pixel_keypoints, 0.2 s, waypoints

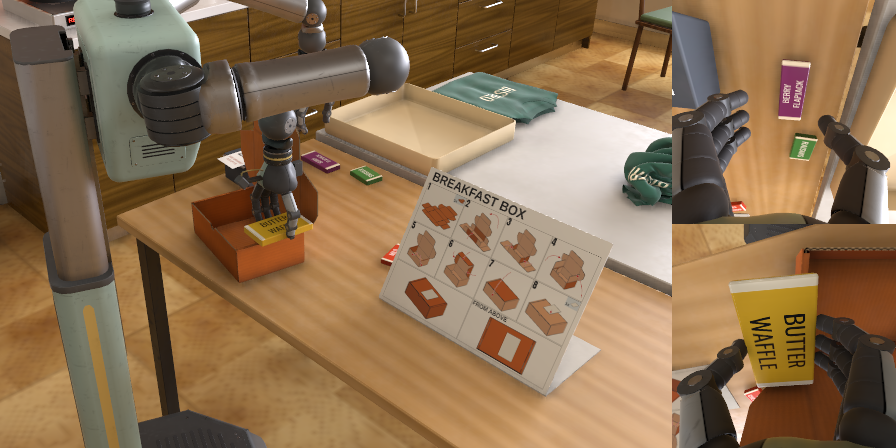R -124 -4 1722, -3 87 49, -58 -41 70, 70, tips 0 -48 145, 23 40 146, 0 40 146, -23 40 146. L -64 -282 2210, 0 87 50, 76 -32 56, 75, tips 0 47 145, 23 -45 146, 0 -46 146, -23 -46 147. Base. Camera 1011, 0 -86 -51

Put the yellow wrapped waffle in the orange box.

R428406525438490528422468523t500514499i500492499m500493499r500493499 L476285500490339501462353499t500500500i500500500m500500500r500500500 B500500500
